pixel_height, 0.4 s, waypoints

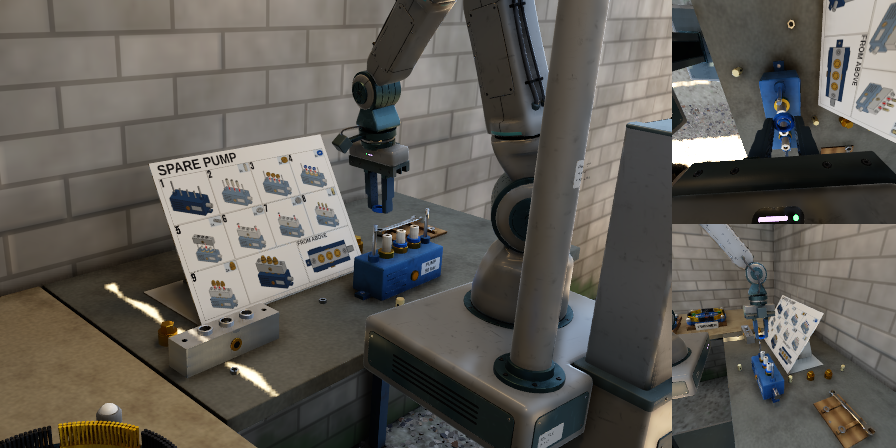R 100 405 1287, 9 99 10, -71 -1 71, 26. Base. Camera 587, 1 33 94, 100 -4 0

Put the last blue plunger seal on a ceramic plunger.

R388213158501499499489 B500500500
